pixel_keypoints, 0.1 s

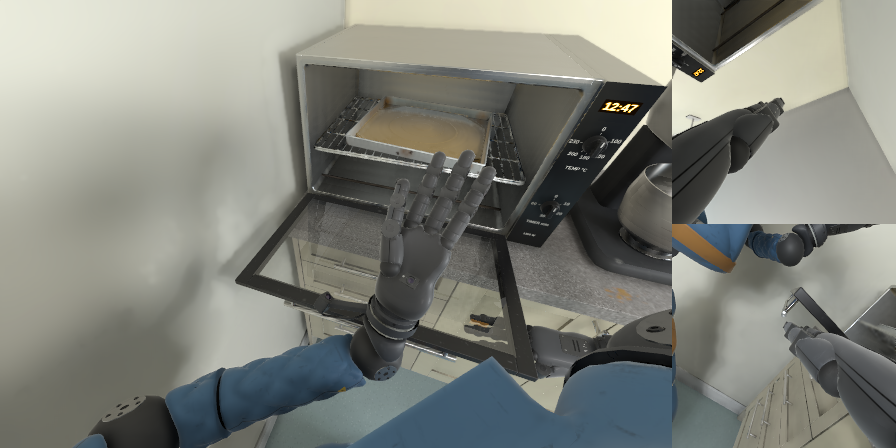R 335 272 518, -34 58 74, -86 -50 0, 28, tips 58 103 74, 33 143 96, 6 153 101, -22 144 97. L 73 -14 257, -17 -55 -81, -61 71 -36, 28, tips 57 -103 74, 33 -143 96, 6 -153 102, -22 -144 97. Camera 1418, 0 -72 -69

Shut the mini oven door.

R748662430691699443668677445t500500500i500500500m500500500r500500500 L569557499562501501585454495t500500500i500500500m500500500r500500500
